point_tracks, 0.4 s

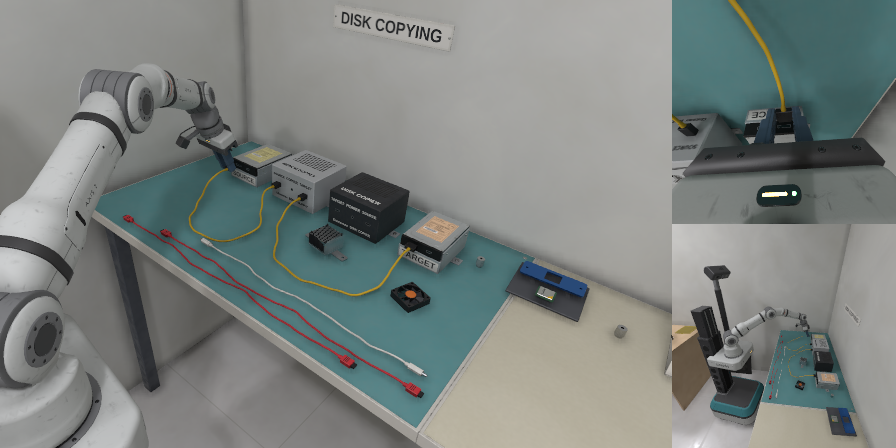R -306 -166 1288, 15 65 75, -79 -38 49, 23. Base. Camera 637, 7 -84 -54
0: (211.5, 130.3, 1.198)
1: (231.6, 166.6, 1.278)
2: (221.5, 161.8, 1.298)
base: (0.000, 0.000, 0.000)

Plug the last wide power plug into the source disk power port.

0: (215.9, 129.1, 1.206)
1: (233.0, 164.0, 1.291)
2: (228.3, 161.8, 1.301)
